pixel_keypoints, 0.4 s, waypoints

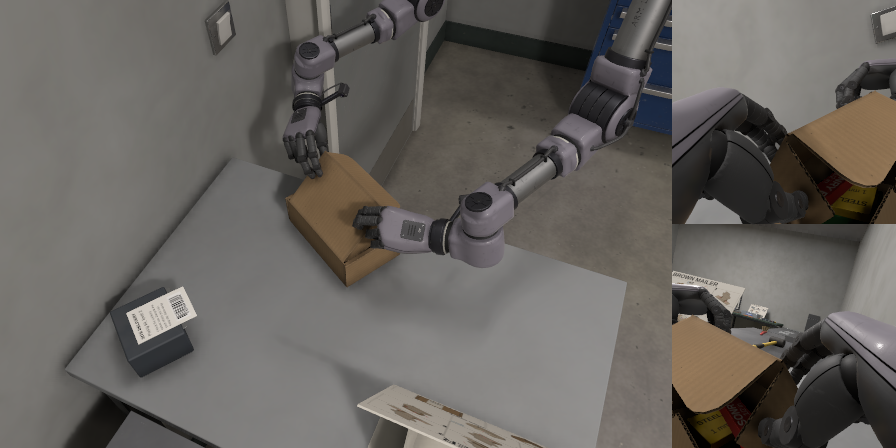R -33 -117 1224, 28 95 14, -35 24 -91, 43, tips 15 18 124, 23 76 126, 5 75 125, -11 40 66, -27 37 59. L 73 2 1125, -49 10 87, 84 31 44, 39, tips 15 -21 124, 23 -76 125, 5 -73 125, -11 -40 64, -27 -38 58. Base. Camera 1012, -5 -62 -78

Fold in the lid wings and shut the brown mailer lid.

R465319505486398508474405502t500493501i500505500m500508500r500500500l500500500 L573491489550511490528498496t501496500i500503500m500503500r500500497l500500497 B500500500
